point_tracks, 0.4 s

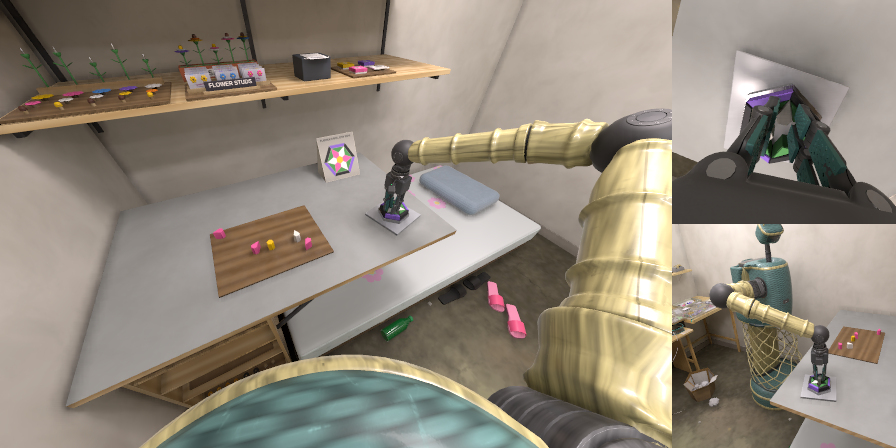R 228 -72 914, -1 72 70, -68 -51 52, 23. Base. Head -10 44. Camera 652, 0 -72 -70
0: (396.9, 180.3, 0.830)
1: (395.3, 207.8, 0.903)
2: (386.8, 202.8, 0.925)
base: (0.000, 0.000, 0.000)
head: (-0.180, 0.770)

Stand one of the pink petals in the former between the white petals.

0: (384.3, 180.6, 0.800)
1: (384.8, 209.1, 0.873)
2: (374.4, 203.6, 0.896)
